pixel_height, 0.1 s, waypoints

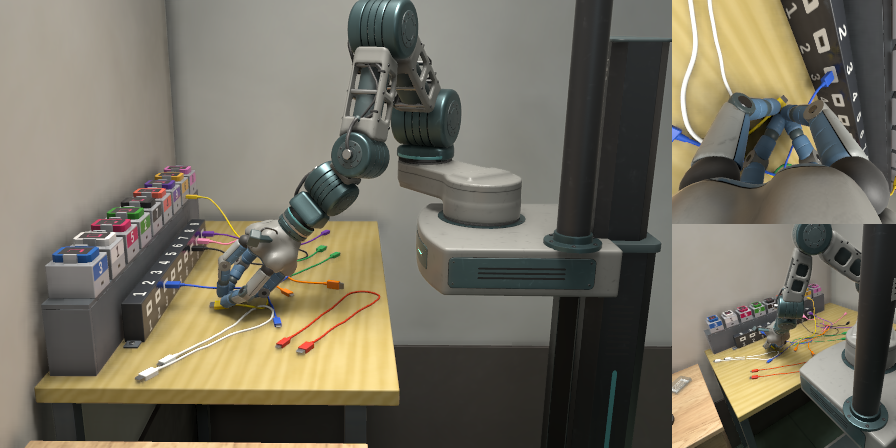R -190 449 1157, -70 72 4, -19 -23 96, 10, tips 0 -20 158, 8 0 157, 0 10 158, -9 0 157. Base. Camera 479, 0 27 96, 100 0 0

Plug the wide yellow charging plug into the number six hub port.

R224283045500500500490t500525485i468500475m500464472r532500475 B500500500
